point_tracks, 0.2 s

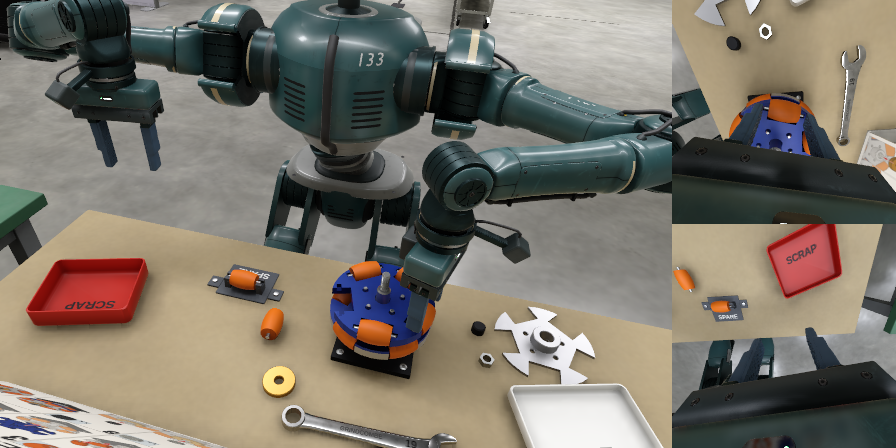R -313 -99 682, -5 79 61, -100 -9 3, 58. L 123 113 610, -4 79 61, -53 50 -68, 58. Base. Camera 1369, 5 -79 -61
0: (111.1, 81.5, 0.609)
1: (156.3, 160.5, 0.680)
2: (106.2, 156.3, 0.683)
10: (440.6, 238.0, 0.537)
11: (412.4, 323.8, 0.583)
12: (434.8, 288.4, 0.636)
base: (0.000, 0.000, 0.000)

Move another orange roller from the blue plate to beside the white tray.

0: (111.3, 81.4, 0.609)
1: (156.5, 160.5, 0.680)
2: (106.4, 156.2, 0.683)
10: (439.2, 243.0, 0.542)
11: (411.6, 327.8, 0.588)
12: (433.7, 292.3, 0.641)
